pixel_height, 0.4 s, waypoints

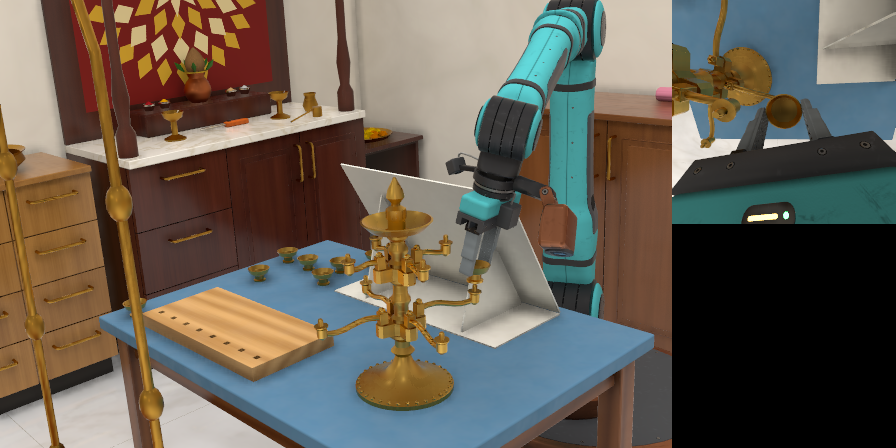R 191 458 1251, -21 97 11, 62 4 78, 47. Base. Camera 642, -2 29 96, 100 7 0

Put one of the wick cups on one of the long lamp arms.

R475262182500500500490 B500500500
